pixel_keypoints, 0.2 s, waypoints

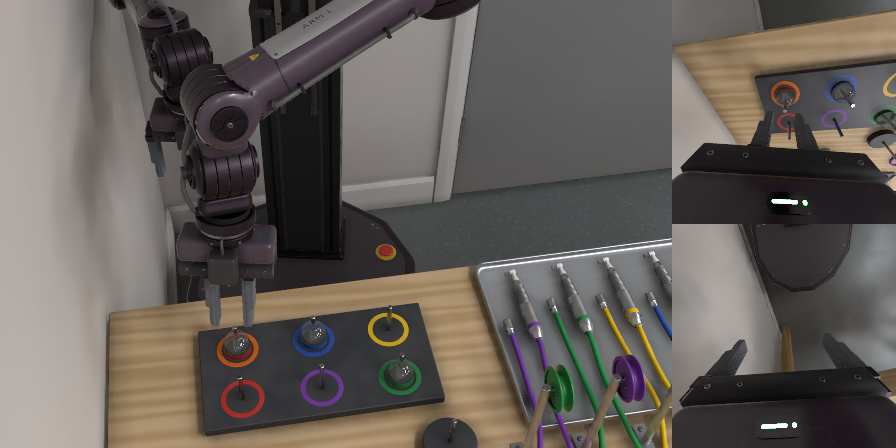R -207 -84 1304, 0 67 74, 100 4 -3, 110. L -129 112 1059, -1 84 54, 100 4 -3, 30. Camera 947, 0 -67 -74

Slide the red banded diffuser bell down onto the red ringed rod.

R354326500322414500406419500 L392511500
